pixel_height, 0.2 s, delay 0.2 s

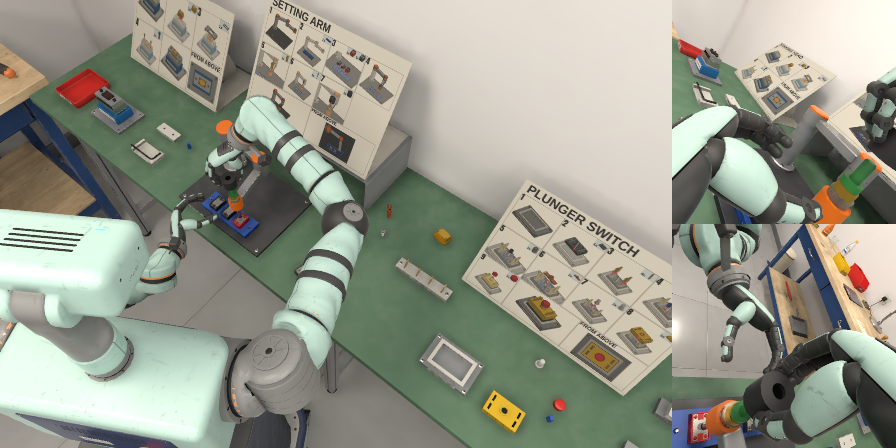R -253 880 680, 0 100 0, -99 0 -15, 27, tips 13 17 104, 20 58 106, 5 56 105. L -313 951 649, 77 15 61, 62 1 -78, 52, tips 12 -7 105, 20 -72 105, 5 -72 105. Base. Camera 1089, 0 85 53, 100 0 0

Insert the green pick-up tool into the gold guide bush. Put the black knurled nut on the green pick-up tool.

R227178208500500500485t501515497i498490498m500495498 L216213115504495493501t500500500i500499500m500500500 B500500500
